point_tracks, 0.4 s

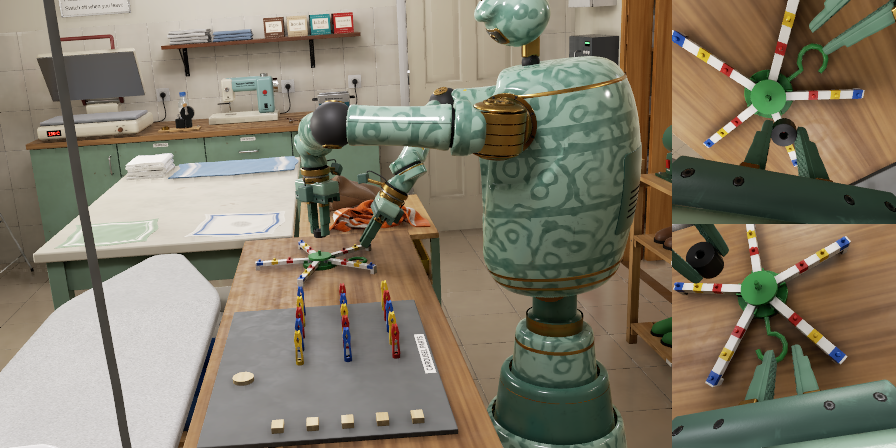R 73 42 1896, -49 84 21, -4 -26 96, 21. L -39 13 1827, 7 97 25, 66 15 -74, 29. Base. Camera 598, -7 -96 -27
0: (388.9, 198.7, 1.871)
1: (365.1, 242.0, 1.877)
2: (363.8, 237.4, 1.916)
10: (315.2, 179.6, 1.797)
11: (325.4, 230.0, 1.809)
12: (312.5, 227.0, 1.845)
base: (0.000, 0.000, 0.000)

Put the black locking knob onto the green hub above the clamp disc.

0: (388.9, 198.7, 1.871)
1: (365.1, 242.0, 1.877)
2: (363.8, 237.3, 1.916)
10: (314.0, 189.6, 1.839)
11: (319.8, 237.9, 1.862)
12: (314.4, 236.6, 1.876)
